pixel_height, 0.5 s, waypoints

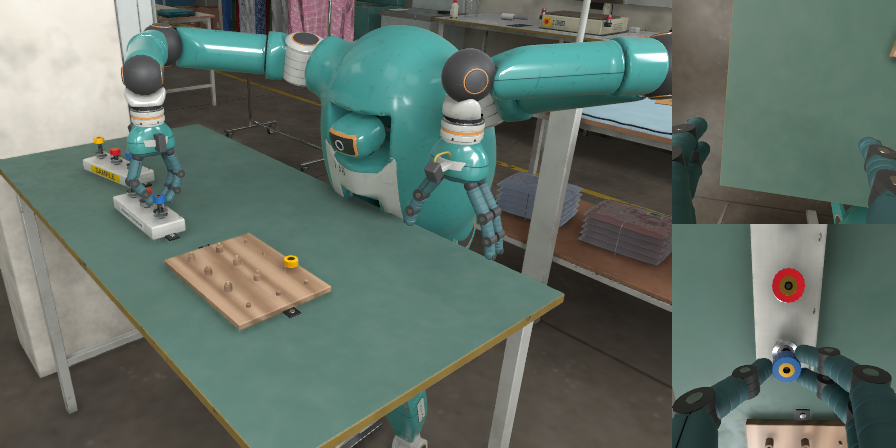R -343 453 1066, 0 100 0, 72 0 70, 18, tips 0 -18 145, 12 18 146, -12 18 147. L 182 392 801, 0 100 0, -74 0 67, 126, tips 0 75 145, 12 -74 147, -12 -74 147. Camera 531, 1 43 90, 100 -2 0

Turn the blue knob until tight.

R156194077500627500482t500512496i500489497m500488496 L450230139
